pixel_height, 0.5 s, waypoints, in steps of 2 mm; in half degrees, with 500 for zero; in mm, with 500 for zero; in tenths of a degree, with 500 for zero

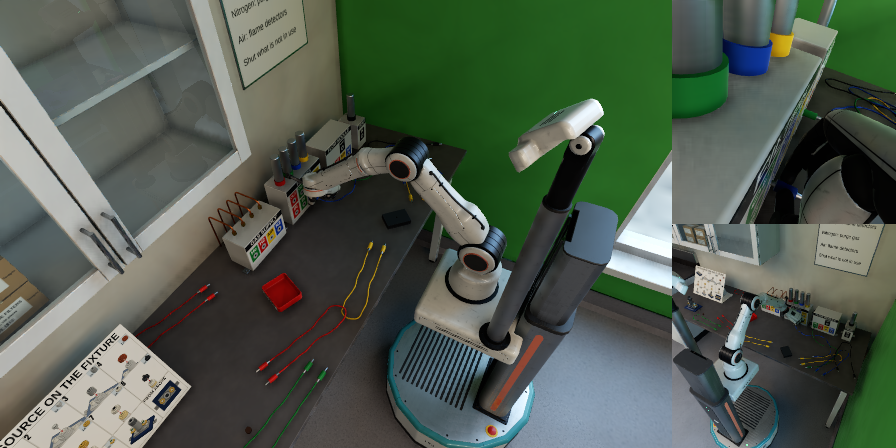R -175 1176 1233, -30 94 16, 46 -1 89, 0, tips 23 54 153, 26 81 155, 9 64 89, -14 61 79, -32 60 72. Base. Camera 2049, -5 73 68, 100 7 0

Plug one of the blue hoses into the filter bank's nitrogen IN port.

R315198435500507500500t500499500i500501500m500500500r500500500l501500500 B500500500
